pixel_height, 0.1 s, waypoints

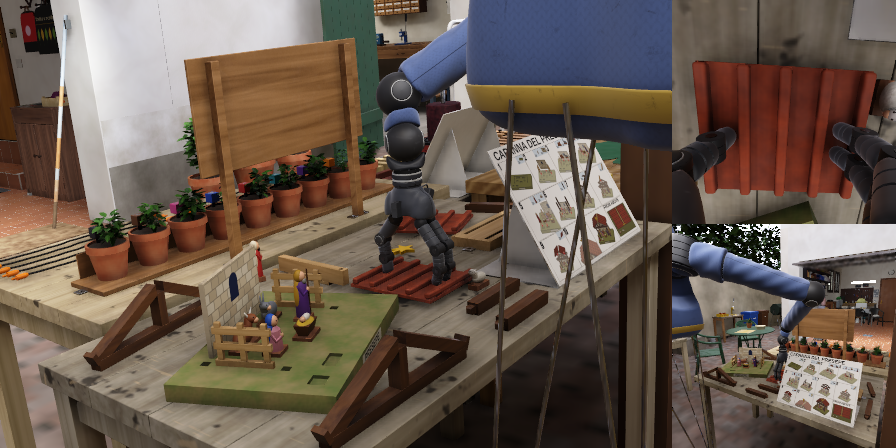R 114 517 1482, 1 100 -1, 75 -1 -67, 111, tips 0 -68 177, 15 66 178, -15 66 178. Base. Camera 554, -2 26 96, 100 9 0

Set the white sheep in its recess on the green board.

R413268037501500500489t500507500i500495500m500495500 B500500500
